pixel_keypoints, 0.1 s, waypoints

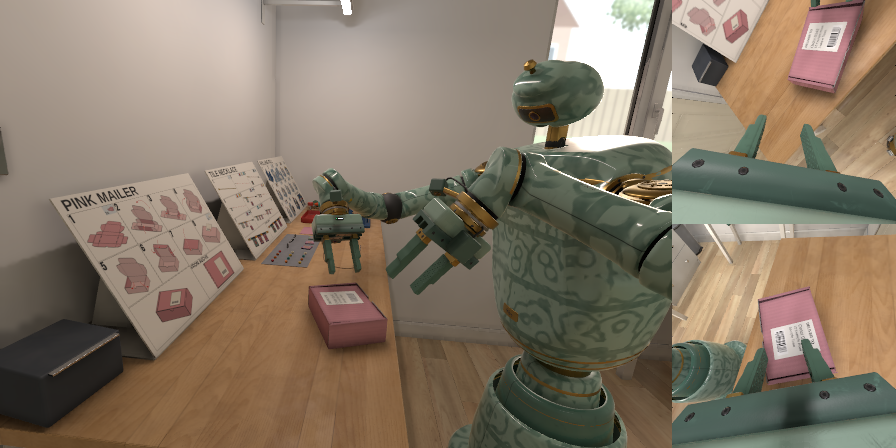R 19 94 769, 16 88 -44, -96 3 -29, 48. L 110 83 549, -65 71 26, 74 51 45, 49. Base. Camera 377, 5 -97 -24

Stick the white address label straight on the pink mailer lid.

R495456541517525565485527563 L626496502585594505553560496 B499500500
